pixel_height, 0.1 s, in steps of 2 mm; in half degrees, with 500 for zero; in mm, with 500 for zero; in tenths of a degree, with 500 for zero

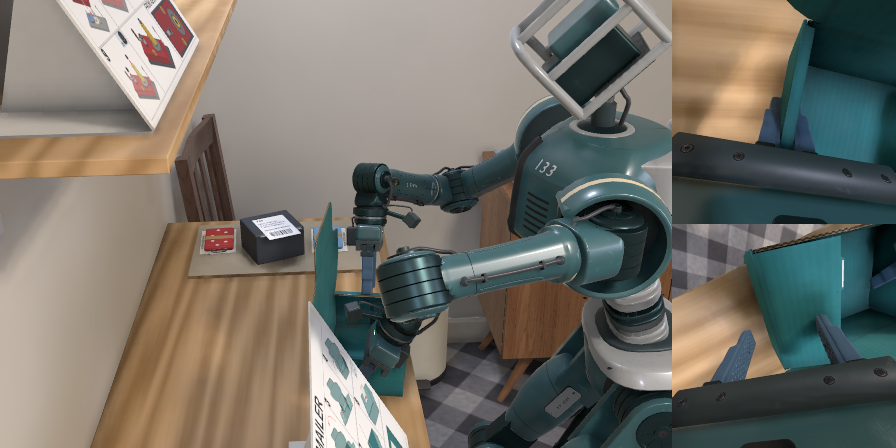R 50 793 1430, -4 94 -34, -10 -34 -94, 72. L 17 866 1209, -52 85 6, 13 1 99, 9. Base. Camera 1670, -1 42 91, 100 2 0

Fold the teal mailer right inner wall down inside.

R367291432519500499495 L353381401500500501495 B500500500
